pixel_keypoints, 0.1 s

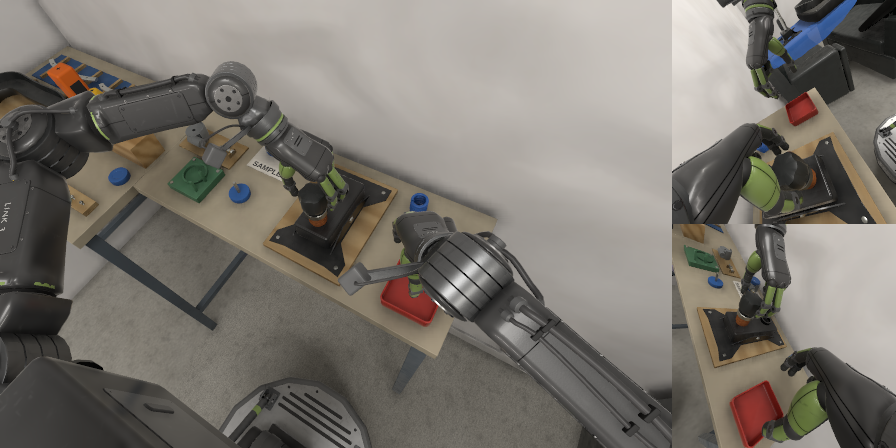R 112 59 547, 9 51 86, -8 -85 51, 76, tips 15 1 125, 24 93 126, 6 92 125, -10 40 66, -21 39 59. L -41 -51 644, 8 52 85, -93 -27 26, 61, tips 15 -9 124, 24 -85 126, 6 -85 125, -10 -40 66, -21 -39 60. Base. Camera 664, -8 -51 -85

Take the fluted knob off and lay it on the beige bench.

R579496500577598503566517498t500500500i500500500m500500500r500500500l500500500 L466389503464452497490463509t500489500i500511500m500511500r500500500l499500500 B500500500
